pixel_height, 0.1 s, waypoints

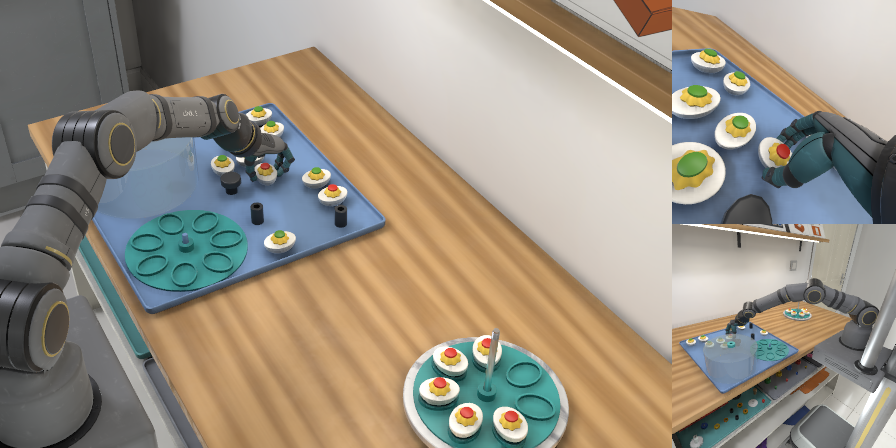R -125 995 1345, -10 98 18, 88 0 47, 35, tips 13 15 105, 20 63 106, 6 63 105. Base. Camera 1021, 0 64 77, 100 0 0

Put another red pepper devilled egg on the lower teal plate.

R264161056500501500494t500503500i500497499m500497499 B500500500
